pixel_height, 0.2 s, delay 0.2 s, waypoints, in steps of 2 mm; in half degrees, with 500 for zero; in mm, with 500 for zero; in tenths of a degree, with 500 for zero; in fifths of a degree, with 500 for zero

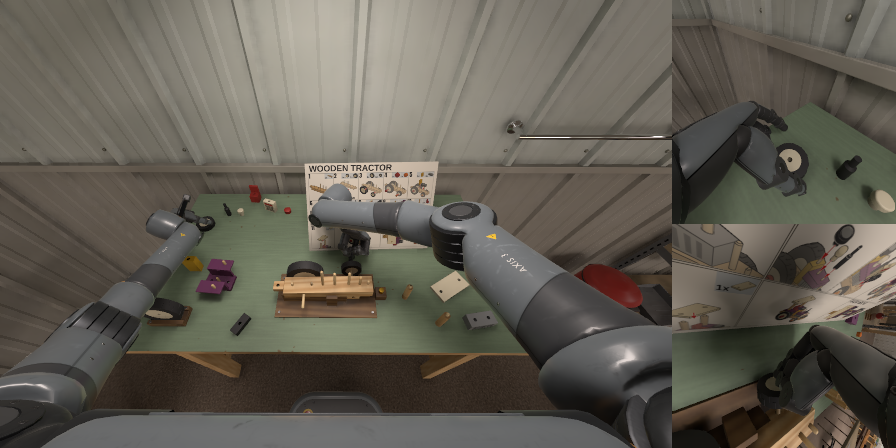R 53 660 399, -8 73 -67, 75 49 45, 0, tips 25 43 81, 23 47 124, 6 44 75, -13 40 67. L -508 657 576, 30 80 52, 91 -7 -41, 54, tips 17 2 124, 28 -93 125, 6 -44 75, -13 -40 67. Base. Head 0 50. Camera 1527, 0 77 64, 100 0 0

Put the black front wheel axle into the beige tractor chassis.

R352261433t499501498i500502500m500500500r501500501 L199220427t500500500i500501500m500500500r500499500 B500500500
